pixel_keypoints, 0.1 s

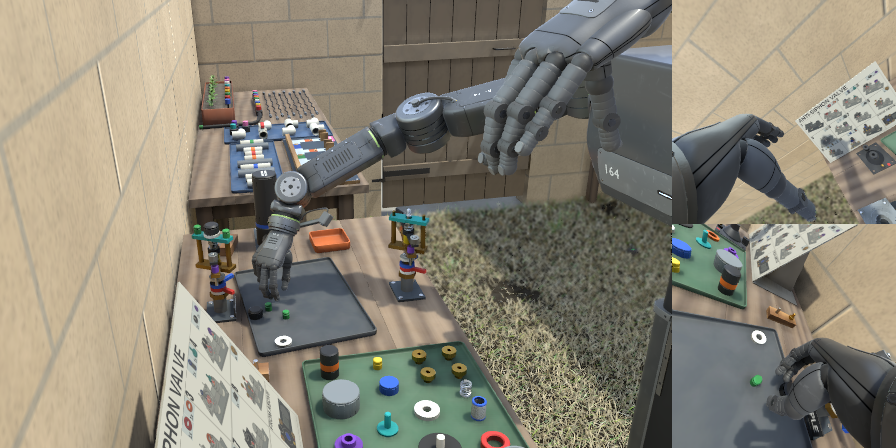R -114 132 1224, 4 91 41, -47 37 -80, 26, tips 13 20 104, 20 59 105, 5 59 105, -8 34 55, -18 33 50. L 157 -57 444, 3 91 41, 96 -14 25, 81, tips 13 10 103, 18 -89 104, 3 -90 105, -11 -90 102, -24 -88 86. Base. Camera 1522, -3 -91 -40

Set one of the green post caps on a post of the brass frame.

R444537495454610494442624498t500505499i499497499m500498500r500500500l501500499 L735128500 B500500500
